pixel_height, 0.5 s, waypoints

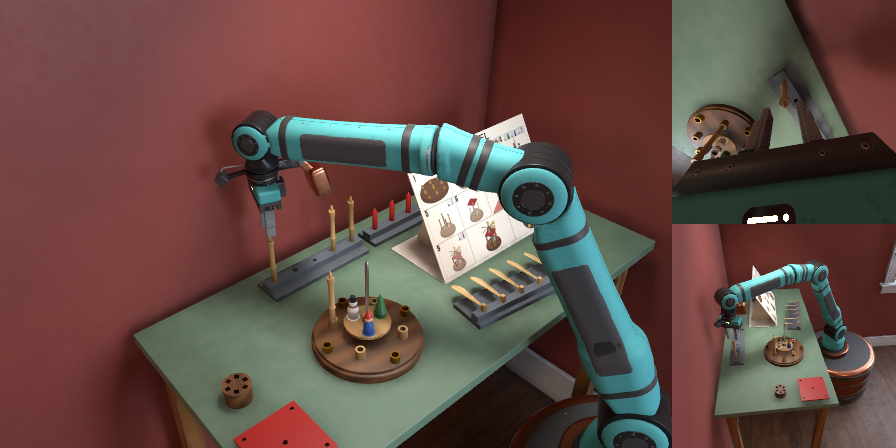R -180 777 1152, 0 100 0, -33 0 94, 33. Camera 961, -2 56 83, 100 4 0

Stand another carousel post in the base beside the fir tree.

R269243136
